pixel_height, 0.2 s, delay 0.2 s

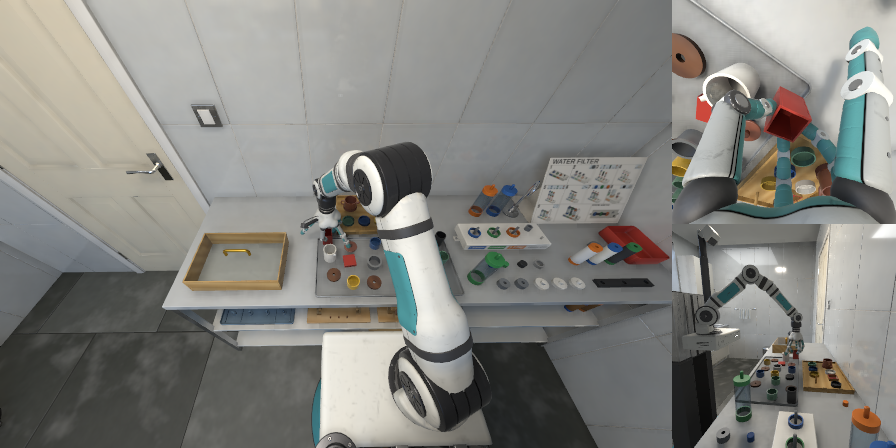R -32 744 565, 0 100 0, 33 0 94, 38, tips 0 -27 146, 100 -32 140, 17 23 146, -16 21 145, -99 -32 140. Base. Camera 820, 0 77 64, 100 0 0

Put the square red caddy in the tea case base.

R344219094500504500485t500513494i497501502m490487493r507492496l505502503 B500500500
